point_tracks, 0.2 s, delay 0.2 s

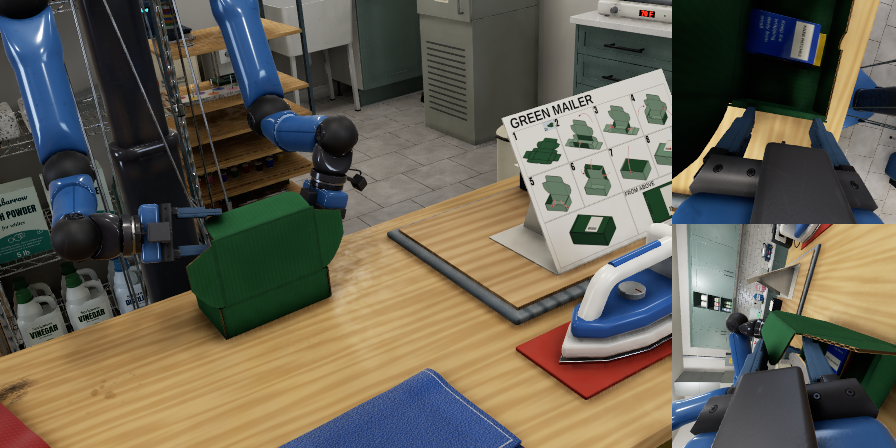R -206 11 1196, 94 -5 33, 7 100 -4, 51. L -44 44 1369, -21 94 26, -52 -33 79, 79. Base. Camera 1624, -11 -89 -44
0: (141.0, 233.3, 1.156)
1: (212.7, 208.9, 1.197)
2: (215.1, 250.2, 1.194)
10: (325.0, 186.8, 1.338)
11: (300.5, 237.0, 1.408)
12: (325.5, 254.9, 1.330)
base: (0.000, 0.000, 0.000)

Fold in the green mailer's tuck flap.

0: (143.8, 246.2, 1.165)
1: (214.6, 222.5, 1.210)
2: (217.5, 262.3, 1.200)
10: (324.4, 191.4, 1.342)
11: (300.9, 241.1, 1.414)
12: (325.8, 259.3, 1.336)
